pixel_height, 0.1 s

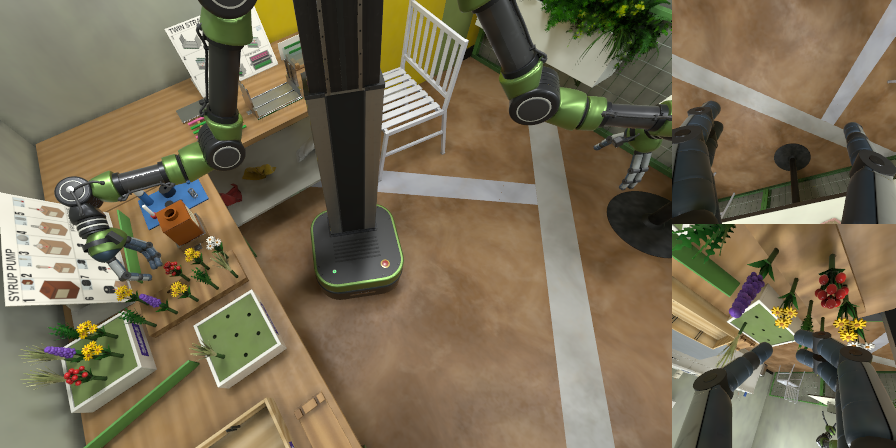R -541 711 298, 50 82 -27, 4 28 96, 23, tips 0 -21 145, 12 19 147, -12 20 147. L 753 751 599, 0 100 0, -13 0 99, 126, tips 0 75 145, 12 -74 147, -12 -74 147. Base. Camera 942, -7 86 50, 100 8 0

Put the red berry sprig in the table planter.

R143256205500502500499t500500500i500500500m500501500 L612164191500500500500 B500500500
